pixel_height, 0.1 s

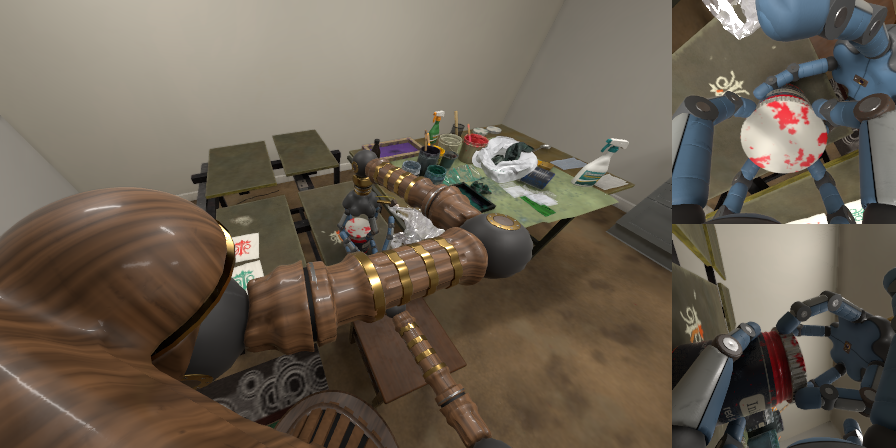R 87 657 586, -39 -33 86, 77 -63 11, 177, tips 0 -56 191, 139 0 161, 0 140 160, -93 11 183. L 89 640 615, 0 100 0, 54 0 -84, 98, tips 0 59 178, 59 0 178, 1 -58 178, -58 0 178. Camera 775, 0 71 70, 100 0 0

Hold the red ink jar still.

R359233122500501502485t500528494i501500499m500499500r508489502 L357228129500547500485t500465488i452501480m498548482r547500481
